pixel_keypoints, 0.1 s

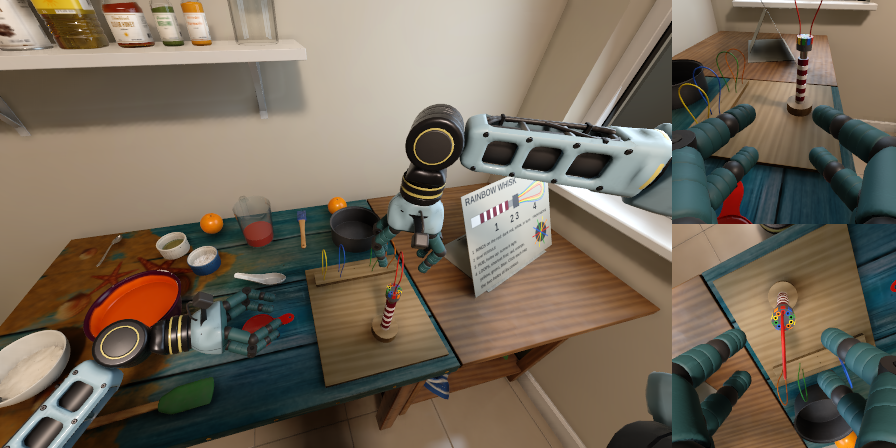R 123 59 459, -1 76 65, -98 -12 13, 53, tips 19 -35 131, 19 35 131, -19 35 131, -19 -35 131. L -128 179 487, 90 -4 44, 37 60 -71, 40, tips 18 28 131, 19 -28 131, -19 -28 131, -19 28 131. Base. Camera 1389, 0 -76 -65

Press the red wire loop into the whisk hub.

R579473516586555513544547514t500500500i500500500m500501500r500500500 L364656500437658496431615504t500500500i500500500m500500500r500500500 B500500500
